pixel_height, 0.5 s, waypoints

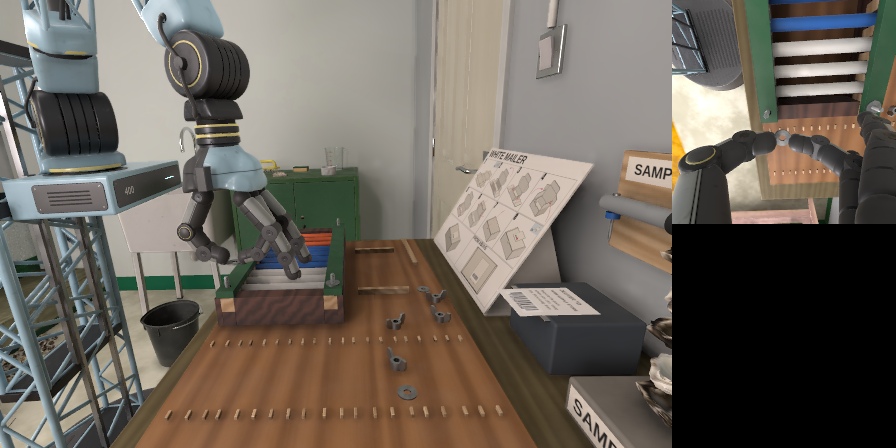R -166 193 507, 1 100 -1, 99 -1 -14, 14, tips 0 -21 158, 30 102 173, 0 16 160, -30 99 174. Camera 322, -1 27 96, 100 5 0

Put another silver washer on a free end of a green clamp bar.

R223253134501501501486t500504498i500498501m500494497r500500500
